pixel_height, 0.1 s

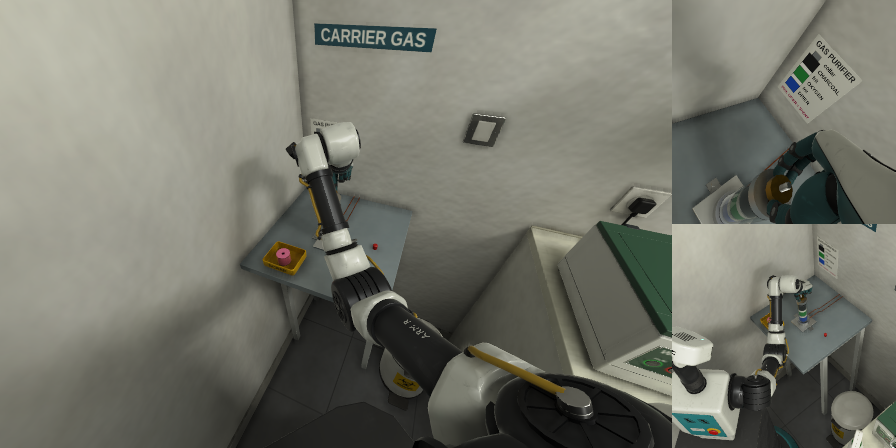R -7 410 592, -1 100 0, -2 0 100, 23, tips 15 27 124, 24 66 126, 5 65 125, -10 42 56, -22 42 51. Base. Head -25 40. Camera 618, 1 67 74, 100 -1 0

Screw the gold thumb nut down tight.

R331191208499558499485t503526490i498486495m500487494r500500500l500500500 E501500
